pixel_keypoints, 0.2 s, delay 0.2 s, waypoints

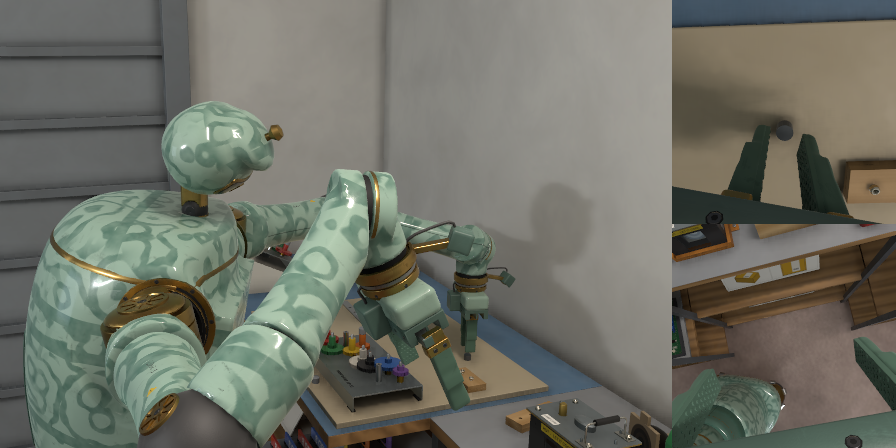R 104 163 857, 38 85 35, 34 23 -91, 110. L 275 248 1628, 0 97 24, 9 24 -97, 24. Base. Camera 680, 0 -97 -24

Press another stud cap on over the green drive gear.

R554585500 L631607503632695502626682502 B500500500
